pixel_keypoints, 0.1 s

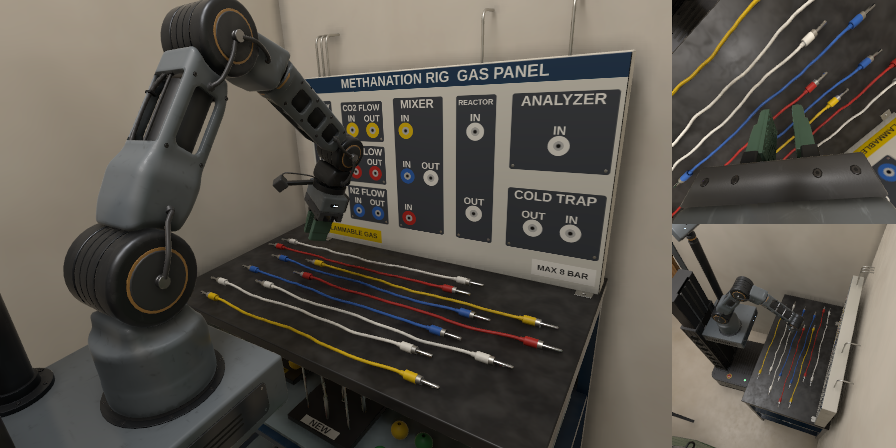R -44 16 912, -28 87 42, -35 -49 80, 22. Base. Camera 485, -10 -93 -35

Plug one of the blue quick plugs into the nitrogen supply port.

R494443523477521527474505527
